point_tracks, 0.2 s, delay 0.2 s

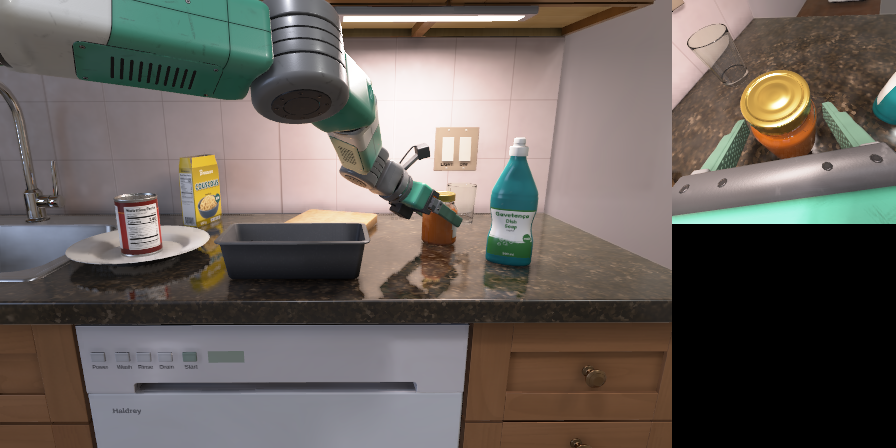R 217 -18 874, 74 42 52, 48 21 -85, 93. Camera 256, 0 -97 -25
0: (400.1, 188.5, 0.811)
1: (419.8, 209.8, 0.922)
2: (456.7, 220.0, 0.826)

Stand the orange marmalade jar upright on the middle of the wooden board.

0: (403.0, 192.3, 0.816)
1: (422.3, 212.8, 0.927)
2: (459.3, 223.3, 0.832)
